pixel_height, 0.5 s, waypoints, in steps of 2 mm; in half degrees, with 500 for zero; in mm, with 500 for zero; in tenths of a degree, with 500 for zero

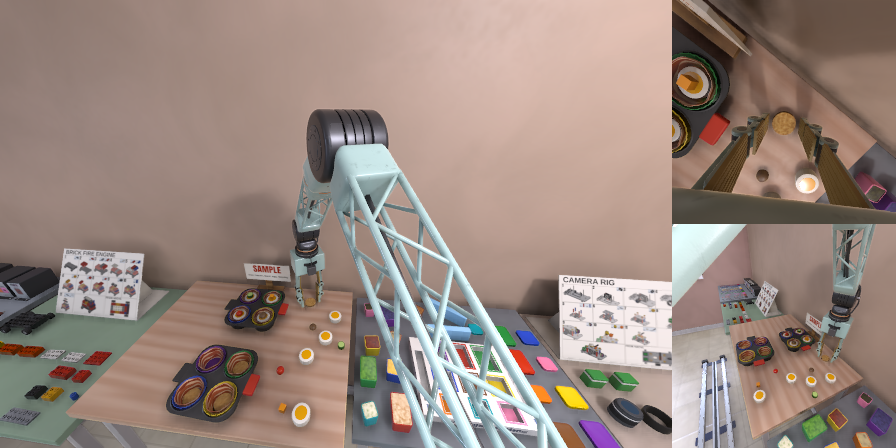R -113 718 739, 0 100 0, 92 0 40, 60. Base. Camera 1597, 0 44 90, 100 0 0

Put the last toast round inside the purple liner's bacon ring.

R308297443500500500486 B500500500
